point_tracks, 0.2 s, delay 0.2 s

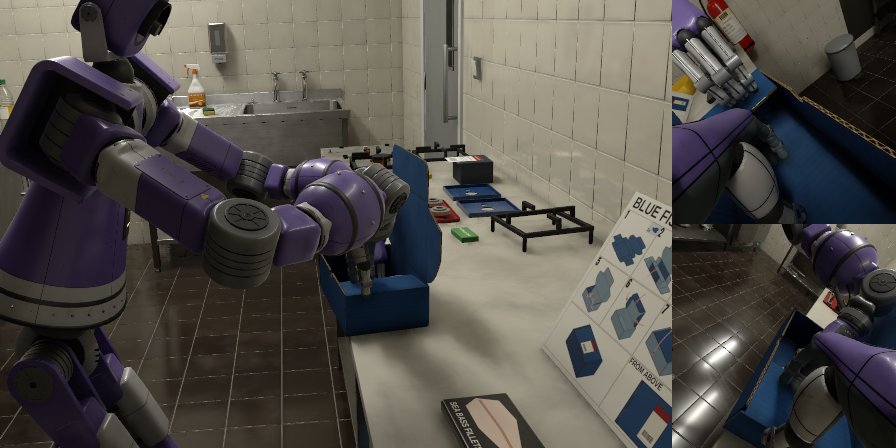R 45 106 1303, 4 96 29, -20 -27 94, 54, tips 15 12 124, 21 82 126, 4 81 125, -12 82 122. L 60 141 1449, 5 96 28, 1 -28 96, 55, tips 15 -12 125, 21 -82 126, 4 -82 125, -13 -83 121. Base. Camera 1420, -4 -96 -28
0: (358.0, 218.2, 1.269)
1: (364.8, 289.4, 1.269)
2: (355.4, 275.0, 1.338)
3: (0.015, 0.012, 0.124)
4: (0.021, 0.082, 0.126)
5: (0.004, 0.081, 0.125)
6: (-0.012, 0.082, 0.122)
10: (362.7, 236.3, 1.415)
11: (364.2, 286.6, 1.485)
12: (365.5, 300.6, 1.413)
13: (0.015, -0.012, 0.125)
14: (0.021, -0.082, 0.126)
15: (0.004, -0.082, 0.125)
16: (-0.013, -0.083, 0.121)
base: (0.000, 0.000, 0.000)

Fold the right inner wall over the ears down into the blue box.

0: (385.2, 223.3, 1.281)
1: (392.1, 294.0, 1.280)
2: (381.2, 279.5, 1.350)
3: (0.015, 0.011, 0.124)
4: (0.021, 0.083, 0.126)
10: (362.7, 238.9, 1.418)
11: (363.8, 289.1, 1.488)
12: (365.0, 303.0, 1.417)
13: (0.014, -0.013, 0.125)
15: (0.005, -0.082, 0.126)
16: (-0.012, -0.083, 0.121)
